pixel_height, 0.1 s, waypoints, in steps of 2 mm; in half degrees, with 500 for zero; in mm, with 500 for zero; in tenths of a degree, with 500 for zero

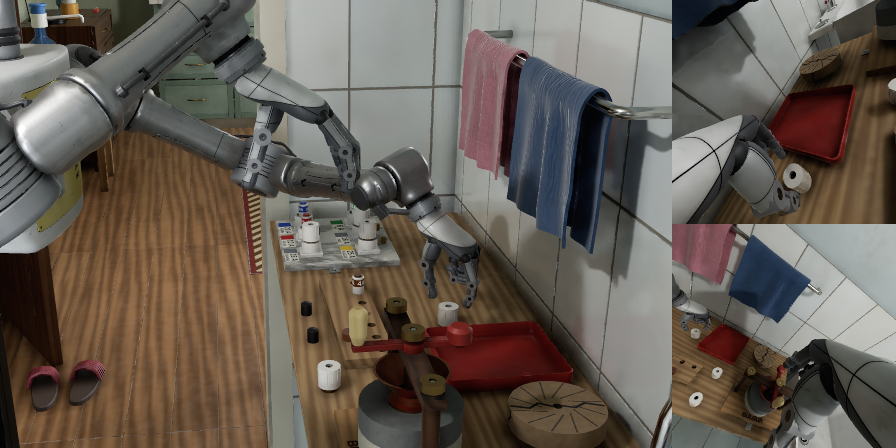R -47 324 1034, 0 100 0, 100 0 -4, 104, tips 9 -10 133, 25 112 135, 7 113 135, -11 113 131. L 199 652 1387, 0 100 0, -85 0 53, 32, tips 13 -17 134, 16 -84 135, 7 -47 80, -11 -43 71. Base. Camera 1492, 0 35 94, 100 0 0

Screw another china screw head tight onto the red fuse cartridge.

R298177584500500500500 L448304411501501500491t501494500i500507500m500500500r500500500 B500500500
